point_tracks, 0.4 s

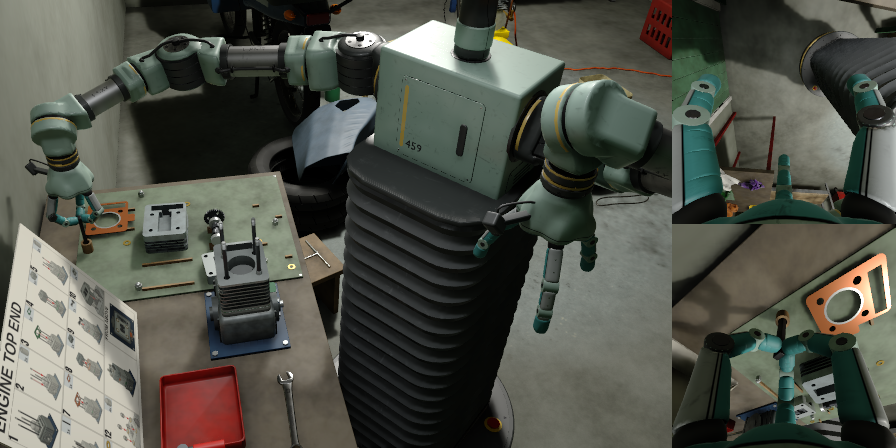R -545 -5 1384, -3 77 64, 76 -40 52, 3, tips 0 -12 132, 6 3 130, -6 7 132. L 264 69 851, -3 77 63, -78 -42 47, 142, tips 0 82 147, 71 -41 147, -71 -41 147. Base. Camera 971, 3 -77 -63
0: (67.0, 174.7, 1.307)
1: (75.0, 222.6, 1.378)
2: (85.2, 218.4, 1.390)
3: (0.000, -0.012, 0.132)
4: (0.006, 0.003, 0.130)
5: (-0.006, 0.007, 0.132)
10: (558.2, 203.4, 0.775)
11: (481.0, 248.6, 0.890)
12: (594.9, 305.2, 0.813)
13: (0.000, 0.082, 0.147)
14: (0.071, -0.041, 0.147)
15: (-0.071, -0.041, 0.147)
base: (0.000, 0.000, 0.000)

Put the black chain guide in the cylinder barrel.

0: (64.9, 157.4, 1.276)
1: (73.8, 207.2, 1.347)
2: (83.0, 203.5, 1.358)
3: (0.000, -0.005, 0.128)
4: (0.004, 0.003, 0.129)
5: (-0.002, -0.004, 0.126)
